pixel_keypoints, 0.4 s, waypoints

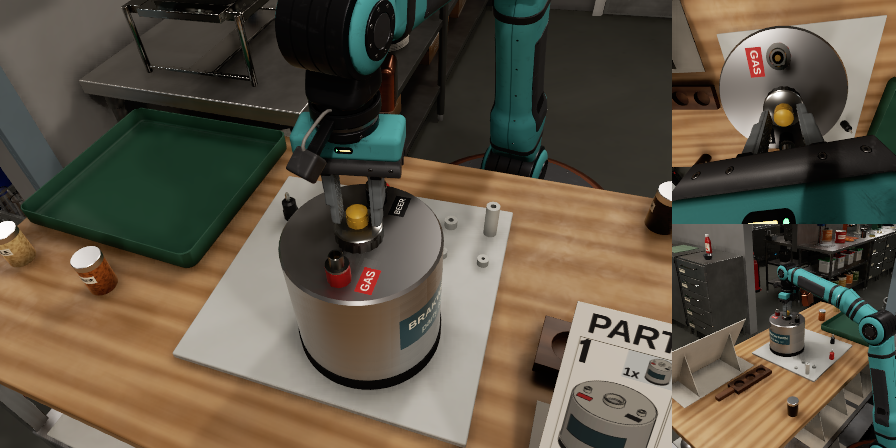R 24 -14 599, 11 71 70, -97 -8 23, 36. Base. Camera 652, -11 -71 -70

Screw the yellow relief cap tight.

R509351498541471517497492481 B500500500
